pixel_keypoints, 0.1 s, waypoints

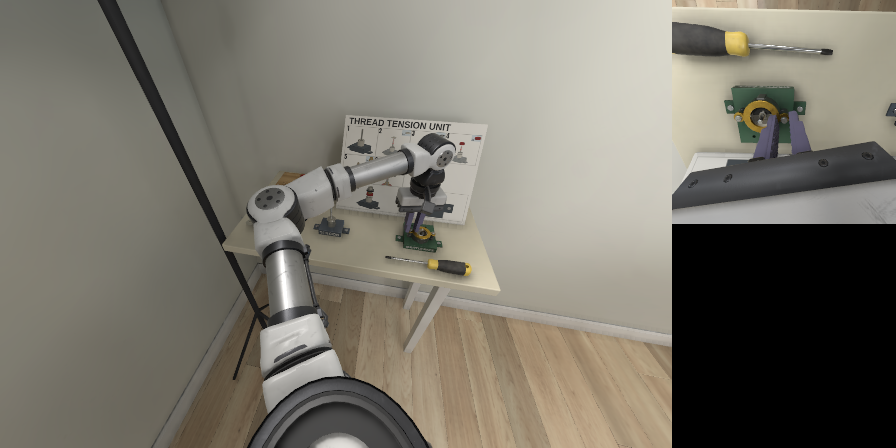R 216 9 646, 0 74 67, -100 3 -3, 16. Base. Head 1 42. Camera 495, 0 -74 -67

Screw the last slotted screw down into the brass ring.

R585450500579501506569505495 B500500500 E499500
